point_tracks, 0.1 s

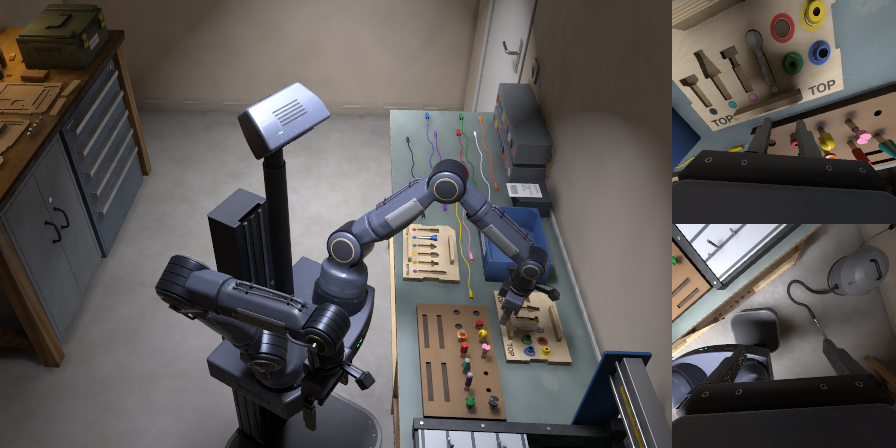R -17 351 1219, 0 75 66, -52 56 -64, 110. L 481 261 1745, -14 72 68, -46 56 -69, 34. Base. Camera 1426, 0 -75 -66
0: (325.9, 363.6, 1.140)
1: (343.4, 376.2, 1.260)
2: (308.4, 425.2, 1.177)
10: (518.7, 287.5, 1.664)
11: (501.6, 321.2, 1.727)
12: (506.8, 308.6, 1.764)
base: (0.000, 0.000, 0.000)

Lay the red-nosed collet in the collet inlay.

0: (325.9, 363.6, 1.140)
1: (343.4, 376.2, 1.260)
2: (308.5, 425.2, 1.177)
10: (498.7, 284.1, 1.661)
11: (484.3, 318.1, 1.726)
12: (494.0, 307.2, 1.757)
